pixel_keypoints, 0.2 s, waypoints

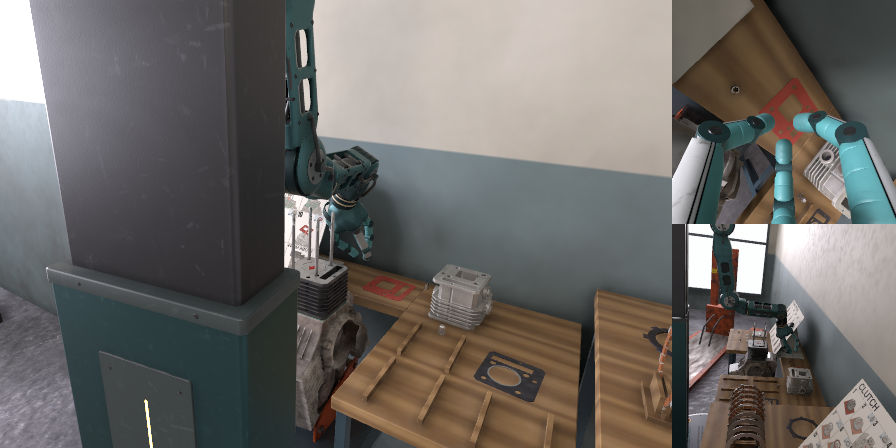R 63 63 1030, 35 73 59, 93 -19 -32, 24, tips 0 -20 152, 17 10 152, -18 10 153. Base. Camera 485, 4 -95 -32

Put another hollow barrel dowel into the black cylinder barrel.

R508486517511548510530548501t500500500i500500500m500500500 B500500500
